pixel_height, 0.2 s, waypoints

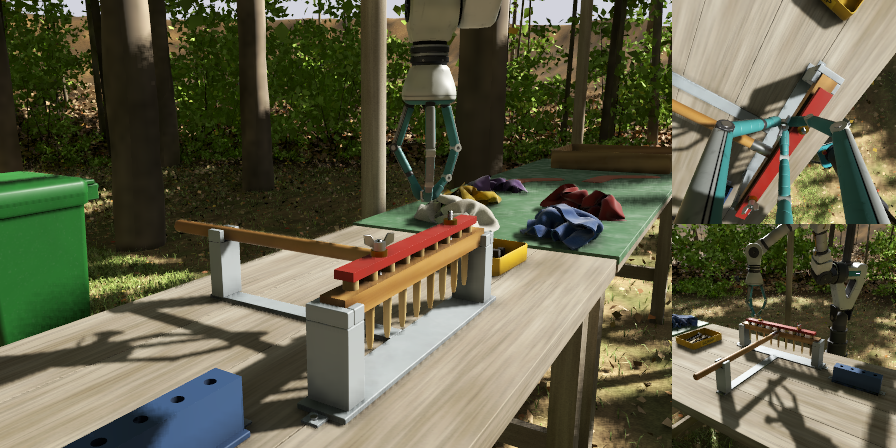R 146 160 958, 0 100 1, 83 1 -56, 11, tips 0 -11 199, 9 6 199, -11 7 199. Base. Camera 369, 0 21 98, 100 1 0

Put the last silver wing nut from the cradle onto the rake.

R445184226499492500489t500512496i486493495m517487493 B500500500
